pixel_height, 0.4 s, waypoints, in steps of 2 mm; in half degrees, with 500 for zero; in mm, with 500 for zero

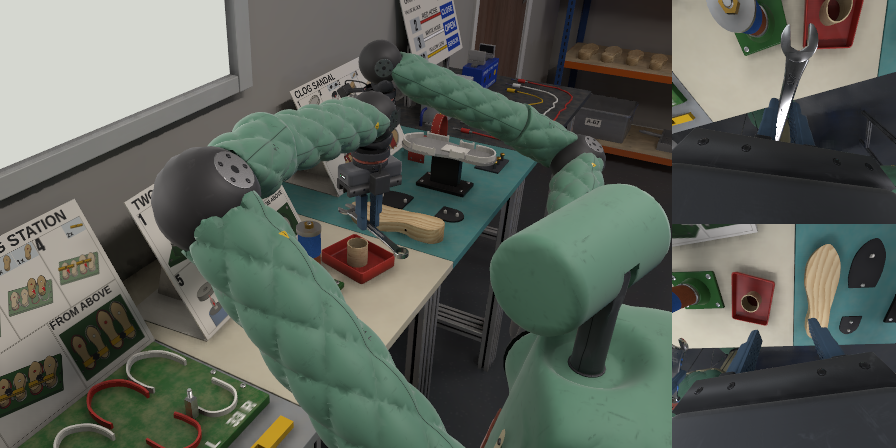R 93 604 1337, 0 100 0, 33 0 94, 66. L 66 628 1094, 0 100 0, 87 0 48, 17. Camera 1681, 0 50 86, 100 -1 0

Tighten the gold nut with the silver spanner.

R376155538500500500500 L361220527500467501493
